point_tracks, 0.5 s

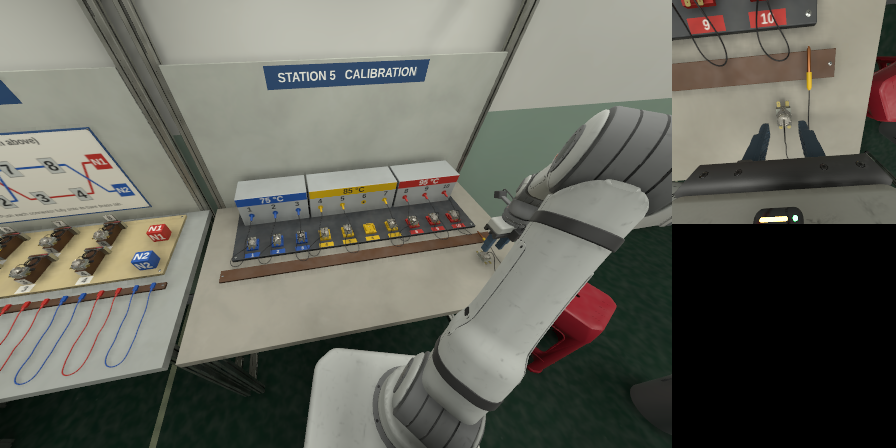R 504 72 721, 0 69 72, 98 -13 12, 40. Base. Head 5 46. Camera 637, 0 -69 -72
0: (513.0, 219.1, 0.634)
1: (483.2, 246.7, 0.717)
2: (500.1, 243.9, 0.724)
base: (0.000, 0.000, 0.000)
head: (0.089, 0.808)

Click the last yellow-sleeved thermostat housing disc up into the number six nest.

0: (507.0, 226.9, 0.656)
1: (478.8, 252.8, 0.739)
2: (495.2, 250.1, 0.747)
base: (0.000, 0.000, 0.001)
